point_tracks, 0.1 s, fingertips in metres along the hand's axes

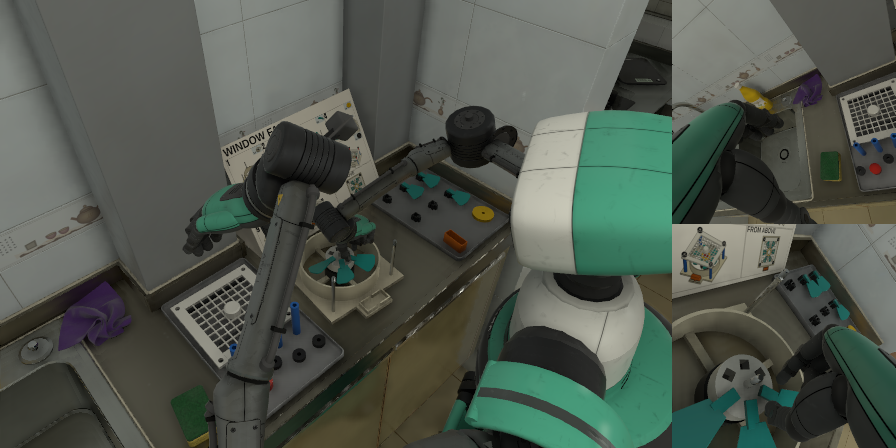R 36 62 1182, 9 71 70, 42 -66 62, 11, tips 15 28 124, 16 63 126, 6 45 63, -10 43 56, -22 42 51. L -111 37 649, 0 73 69, 87 34 -36, 96, tips 15 12 123, 21 -106 124, 4 -106 125, -13 -107 122, -28 -104 102. Base. Camera 1719, 1 -73 -69
0: (346.7, 212.3, 1.099)
1: (347.7, 254.7, 1.172)
2: (353.2, 245.4, 1.192)
3 thumb: (0.015, 0.028, 0.124)
4 index: (0.016, 0.063, 0.126)
5 middle: (0.006, 0.045, 0.063)
6 ring: (-0.010, 0.043, 0.056)
7 little: (-0.022, 0.042, 0.051)
10: (235.6, 177.8, 0.566)
11: (286.1, 269.4, 0.628)
12: (211.9, 236.3, 0.669)
13 thumb: (0.015, 0.012, 0.123)
14 index: (0.021, -0.106, 0.124)
15 middle: (0.004, -0.106, 0.125)
16 ring: (-0.013, -0.107, 0.122)
17 little: (-0.028, -0.104, 0.102)
base: (0.000, 0.000, 0.000)

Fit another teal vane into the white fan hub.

0: (349.2, 198.0, 1.099)
1: (349.6, 241.7, 1.172)
2: (355.6, 232.4, 1.192)
3 thumb: (0.015, 0.026, 0.124)
4 index: (0.015, 0.066, 0.126)
5 middle: (0.006, 0.043, 0.068)
6 ring: (-0.010, 0.040, 0.061)
7 little: (-0.022, 0.040, 0.054)
10: (236.0, 177.8, 0.566)
11: (286.4, 269.5, 0.628)
12: (212.2, 236.4, 0.669)
